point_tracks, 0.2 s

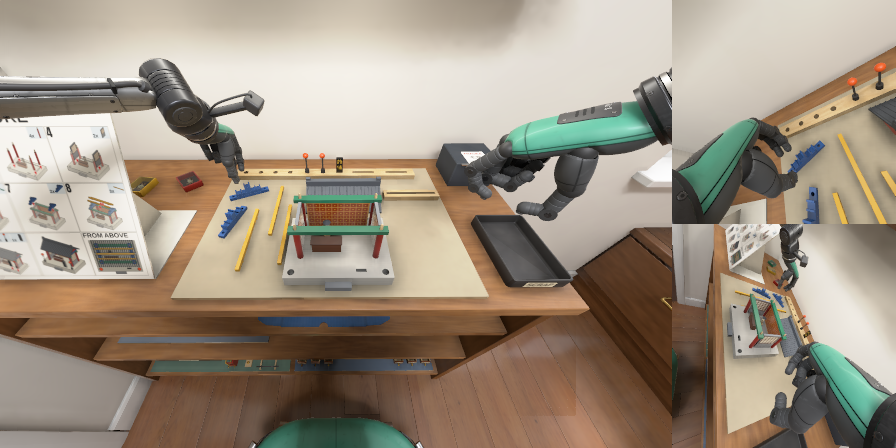R 219 -24 299, -1 68 74, -77 -47 43, 17, tips 17 25 107, 17 70 108, 6 44 74, -10 40 66, -21 39 59. L -231 -120 518, 0 68 73, 23 71 -66, 30, tips 15 -25 125, 24 -69 126, 6 -69 125, -10 -40 66, -21 -39 60. Base. Head 0 33. Camera 390, 0 -68 -73
0: (569.0, 111.6, 0.211)
1: (514.6, 211.5, 0.291)
2: (484.7, 199.4, 0.307)
3: (0.017, 0.025, 0.107)
4: (0.017, 0.070, 0.108)
5: (0.006, 0.044, 0.074)
6: (-0.010, 0.040, 0.066)
7: (-0.021, 0.039, 0.059)
10: (214.6, 117.7, 0.430)
11: (234.5, 177.1, 0.502)
12: (235.9, 165.1, 0.534)
13: (0.015, -0.025, 0.125)
14: (0.024, -0.069, 0.126)
15: (0.006, -0.069, 0.125)
16: (-0.010, -0.040, 0.066)
17: (-0.021, -0.039, 0.060)
base: (0.000, 0.000, 0.000)
head: (0.000, 0.569)

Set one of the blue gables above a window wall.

0: (568.7, 111.4, 0.211)
1: (514.5, 211.4, 0.291)
2: (484.5, 199.2, 0.307)
6: (-0.010, 0.041, 0.066)
7: (-0.022, 0.039, 0.059)
10: (221.1, 120.5, 0.449)
11: (241.1, 177.0, 0.521)
12: (238.9, 166.0, 0.552)
15: (0.006, -0.069, 0.126)
head: (-0.001, 0.569)
